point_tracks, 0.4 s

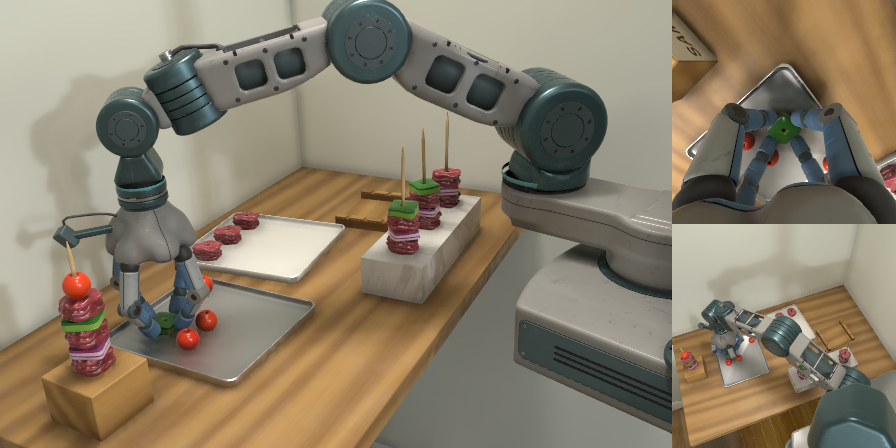R -225 119 954, 6 91 40, 39 -39 83, 33, tips 0 -26 157, 26 0 157, 0 26 157, -26 0 157. Base. Camera 507, -5 -91 -40
0: (148.4, 230.6, 0.906)
1: (150.8, 324.4, 0.932)
2: (174.8, 304.3, 0.976)
3: (0.000, -0.026, 0.157)
4: (0.026, 0.000, 0.157)
5: (0.000, 0.026, 0.157)
6: (-0.026, 0.000, 0.157)
base: (0.000, 0.000, 0.000)

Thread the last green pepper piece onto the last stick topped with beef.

0: (194.2, 173.2, 0.912)
1: (197.5, 265.3, 0.945)
2: (214.1, 252.9, 0.977)
3: (0.000, -0.022, 0.156)
4: (0.020, 0.000, 0.155)
5: (0.000, 0.021, 0.155)
6: (-0.020, 0.000, 0.155)
base: (0.000, 0.000, -0.001)
